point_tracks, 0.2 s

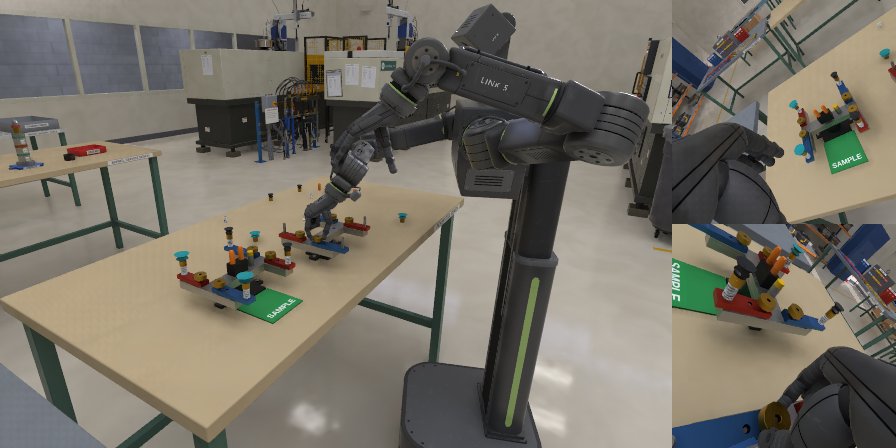R -50 34 1132, 0 94 35, -98 7 -18, 11, tips 14 23 104, 13 56 105, 6 38 53, -9 36 47, -18 35 42. L 53 -103 748, 0 93 36, 98 7 -19, 81, tips 13 10 103, 18 -89 104, 3 -89 105, -11 -90 102, -24 -88 86. Base. Camera 521, 0 -93 -36
0: (315.8, 193.3, 1.090)
1: (322.3, 235.0, 1.135)
2: (311.0, 235.9, 1.130)
3: (0.014, 0.023, 0.104)
4: (0.013, 0.056, 0.105)
5: (0.006, 0.038, 0.053)
6: (-0.009, 0.036, 0.047)
7: (-0.018, 0.035, 0.042)
10: (365.8, 96.8, 0.705)
11: (392.3, 167.2, 0.739)
12: (337.0, 164.9, 0.758)
13: (0.013, 0.010, 0.103)
14: (0.018, -0.089, 0.104)
15: (0.003, -0.089, 0.105)
16: (-0.011, -0.090, 0.102)
17: (-0.024, -0.088, 0.086)
base: (0.000, 0.000, 0.000)

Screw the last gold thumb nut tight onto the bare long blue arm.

0: (315.3, 193.3, 1.089)
1: (319.8, 235.3, 1.133)
2: (312.5, 235.7, 1.130)
3: (0.022, 0.063, 0.081)
4: (0.021, 0.019, 0.084)
5: (0.006, 0.037, 0.054)
6: (-0.009, 0.036, 0.046)
7: (-0.018, 0.034, 0.043)
10: (365.6, 97.0, 0.705)
11: (392.0, 167.4, 0.739)
12: (336.7, 165.0, 0.758)
base: (0.000, 0.000, -0.001)
